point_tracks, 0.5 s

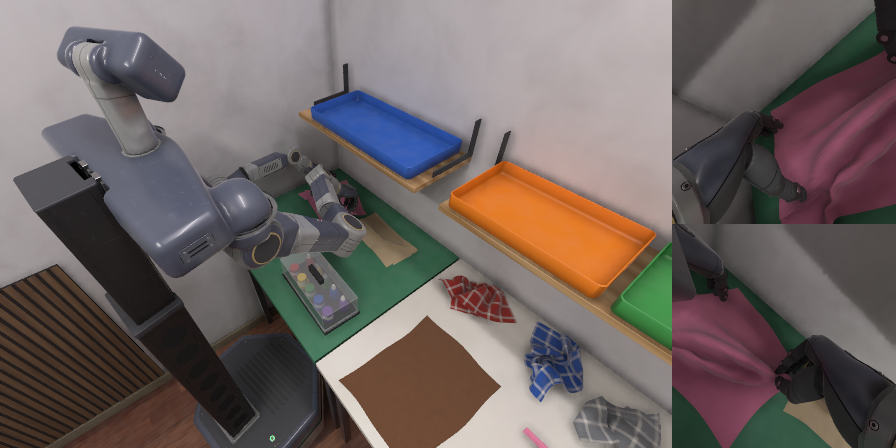R 32 -65 1313, 6 72 70, 76 -48 43, 0, tips 16 42 123, 21 55 125, 4 54 125, -12 50 122, -28 52 110. L -55 -153 1460, 7 71 70, -85 41 -33, 96, tips 16 8 123, 21 -106 124, 4 -106 126, -13 -107 121, -28 -104 102. Base. Camera 915, -6 -72 -69
0: (341.9, 181.2, 1.229)
1: (341.3, 207.3, 1.308)
2: (345.2, 204.9, 1.317)
3: (0.016, 0.042, 0.123)
4: (0.021, 0.055, 0.125)
5: (0.004, 0.054, 0.125)
6: (-0.012, 0.050, 0.122)
7: (-0.028, 0.052, 0.110)
10: (319.3, 164.3, 1.376)
11: (310.5, 192.7, 1.441)
12: (333.8, 182.4, 1.479)
13: (0.016, 0.008, 0.123)
14: (0.021, -0.106, 0.124)
15: (0.004, -0.106, 0.126)
16: (-0.013, -0.107, 0.121)
17: (-0.028, -0.104, 0.102)
base: (0.000, 0.000, 0.000)

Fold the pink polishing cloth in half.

0: (341.8, 180.0, 1.225)
1: (341.2, 206.2, 1.304)
2: (345.1, 203.9, 1.313)
3: (0.017, 0.055, 0.117)
4: (0.020, 0.046, 0.122)
5: (0.005, 0.050, 0.123)
6: (-0.012, 0.051, 0.122)
10: (319.0, 163.6, 1.373)
11: (310.2, 192.0, 1.437)
12: (333.4, 181.9, 1.476)
13: (0.016, 0.012, 0.123)
15: (0.004, -0.107, 0.125)
16: (-0.013, -0.107, 0.122)
17: (-0.028, -0.105, 0.102)
